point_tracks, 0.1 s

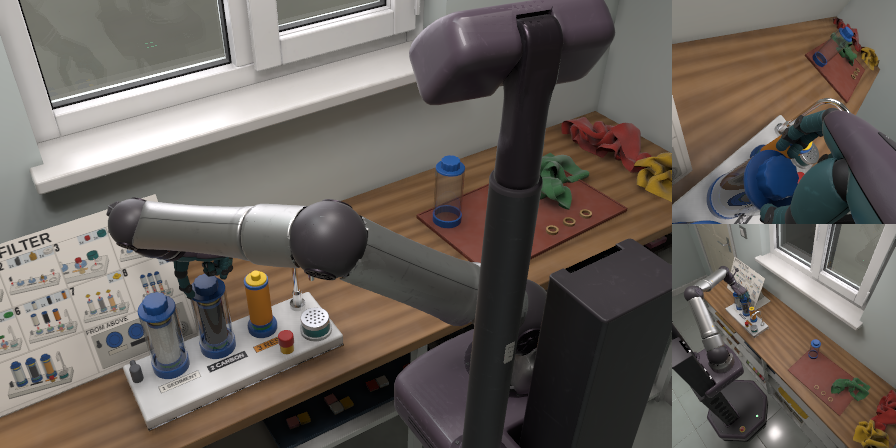R -236 103 1306, 4 79 61, 67 -48 57, 56, tips 13 11 124, 24 82 125, 7 82 125, -10 41 60, -22 40 55. Base. Camera 1868, -4 -79 -61
0: (193.6, 227.9, 1.232)
1: (187.7, 291.4, 1.284)
2: (220.1, 269.4, 1.327)
3: (0.013, 0.011, 0.124)
4: (0.024, 0.082, 0.125)
5: (0.007, 0.082, 0.125)
6: (-0.010, 0.041, 0.060)
7: (-0.022, 0.040, 0.055)
base: (0.000, 0.000, 0.000)

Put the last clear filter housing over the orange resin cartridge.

0: (193.1, 223.1, 1.226)
1: (187.2, 287.1, 1.278)
2: (219.7, 265.1, 1.322)
3: (0.015, 0.011, 0.125)
4: (0.023, 0.081, 0.125)
5: (0.006, 0.083, 0.125)
6: (-0.010, 0.039, 0.063)
7: (-0.021, 0.040, 0.058)
